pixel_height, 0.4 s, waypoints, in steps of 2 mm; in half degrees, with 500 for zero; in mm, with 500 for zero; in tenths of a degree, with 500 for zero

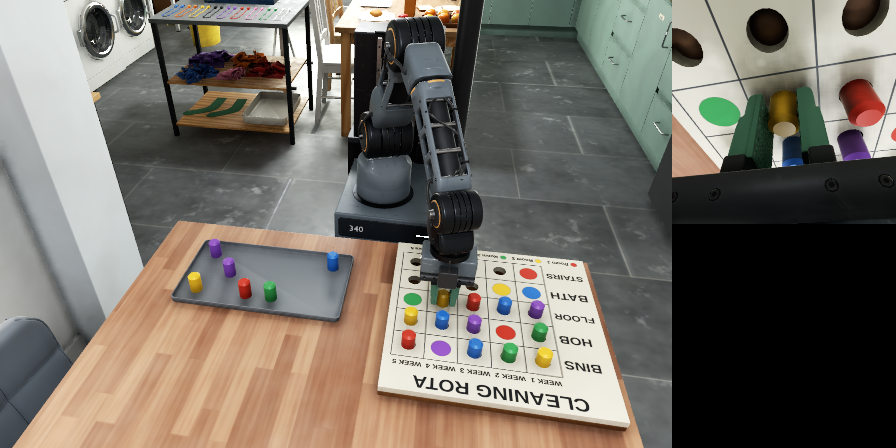R 192 688 715, 0 100 0, 98 0 -18, 23. Base. Camera 1665, -1 59 81, 100 1 0

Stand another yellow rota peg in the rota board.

R442294488500500500513 B500500500
